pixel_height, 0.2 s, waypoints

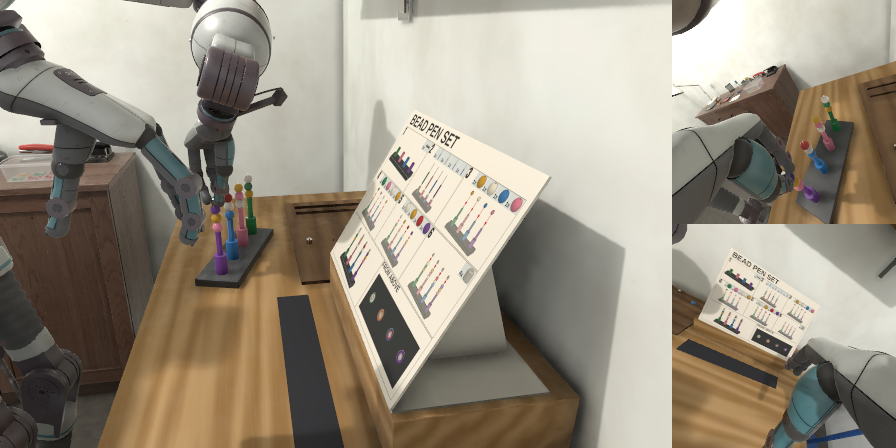R -226 193 499, 0 100 0, 100 0 -1, 119, tips 21 -14 152, 30 130 154, 6 130 155. L -233 299 917, 0 100 0, 68 0 -73, 3, tips 21 -44 153, 34 -65 155, 9 -69 154. Base. Camera 482, 0 37 93, 100 1 0

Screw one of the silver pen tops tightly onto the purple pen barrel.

R123221288t500500500i500500500 L214194182500498500501t500500500i500500500m500500500 B500500500
